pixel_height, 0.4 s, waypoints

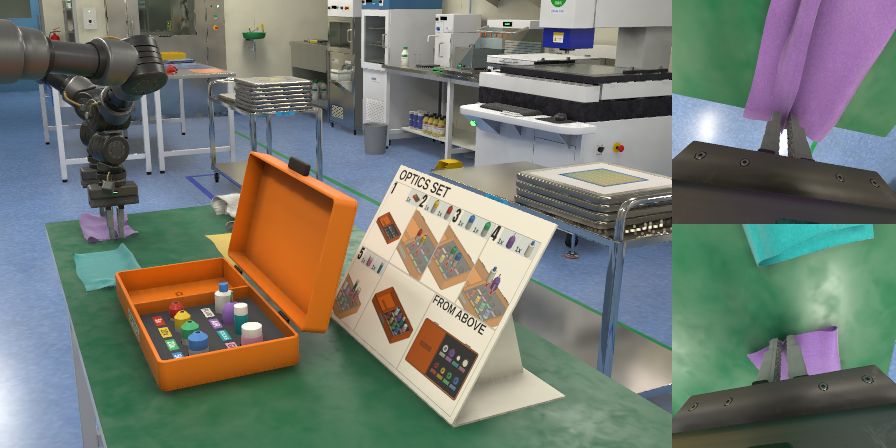R -532 528 1726, 0 100 0, -91 0 -40, 10. L -617 529 1928, 0 100 0, -91 0 -41, 11. Base. Camera 543, 0 28 96, 100 0 0

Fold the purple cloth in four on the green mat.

R119232014500500500518 L109210013500500500517 B500500500
